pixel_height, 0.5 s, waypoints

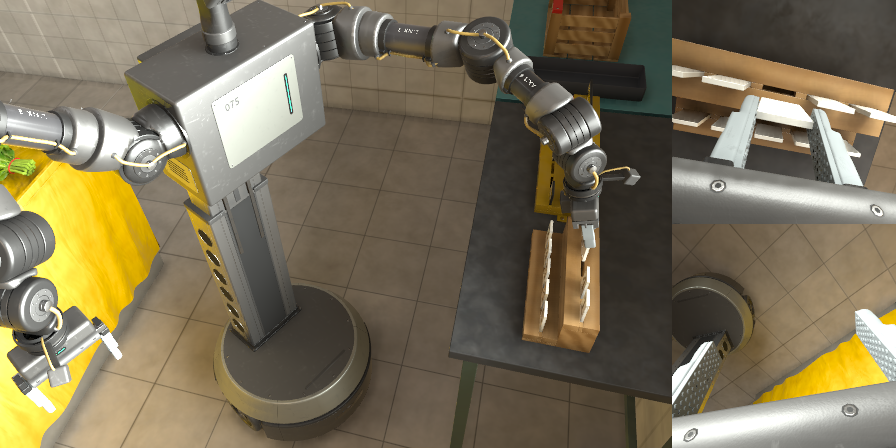R -471 808 443, 0 100 0, -69 0 -72, 110. L 448 947 800, 29 95 -9, -28 0 -96, 41. Base. Camera 1154, -6 74 67, 100 8 0

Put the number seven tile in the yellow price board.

R081376346 L590190249500500500490 B500500500
